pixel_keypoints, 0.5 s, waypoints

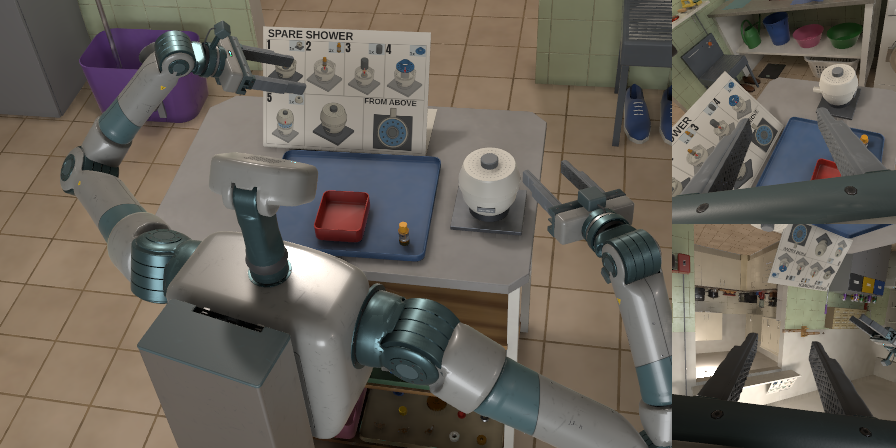R 365 -86 1635, -31 -53 79, -95 25 -21, 62. L -89 -308 1958, 85 7 52, 31 73 -61, 78. Base. Camera 1537, -11 -71 -70

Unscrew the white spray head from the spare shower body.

R759493572746439570706452571 L446299521498336534472304533 B500500500
